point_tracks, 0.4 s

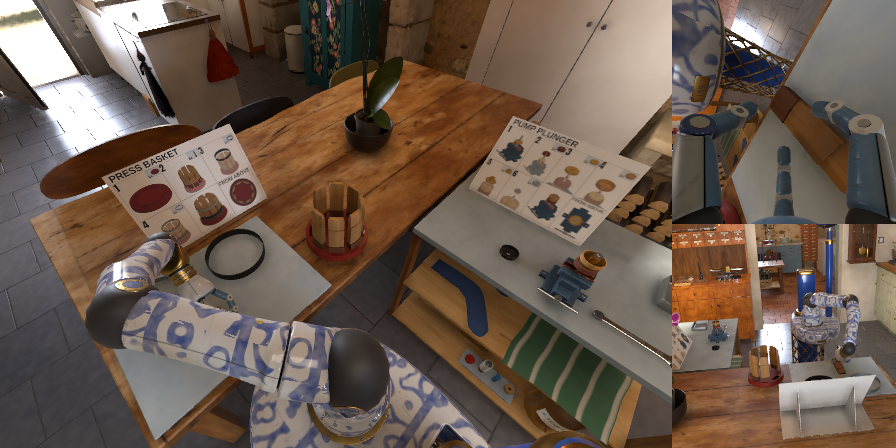R -297 267 744, 54 83 13, -45 15 88, 70, tips 0 -43 147, 37 22 147, -38 22 147. Base. Camera 1586, 0 -65 -76
0: (192.9, 288.5, 0.728)
1: (222.5, 328.6, 0.704)
2: (219.1, 322.9, 0.784)
3: (0.000, -0.043, 0.147)
4: (0.037, 0.022, 0.147)
5: (-0.038, 0.022, 0.147)
base: (0.000, 0.000, 0.000)

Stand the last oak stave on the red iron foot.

0: (197.0, 293.1, 0.743)
1: (226.5, 332.2, 0.719)
2: (222.6, 326.4, 0.799)
3: (0.000, -0.042, 0.147)
